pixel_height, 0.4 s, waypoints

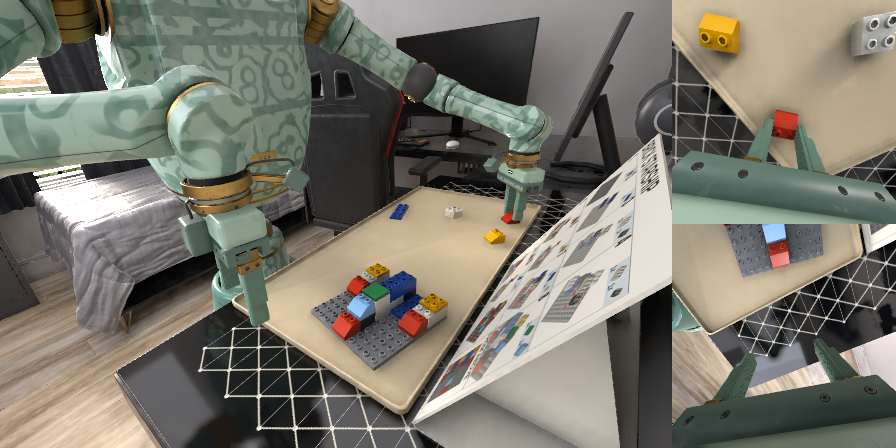R -132 236 326, -1 100 1, 60 1 -80, 80. L 419 343 747, 0 100 0, -6 0 100, 30. Base. Camera 372, -3 42 91, 100 7 0

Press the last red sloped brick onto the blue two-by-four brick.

R242294136 L511200066500497500470 B500500500
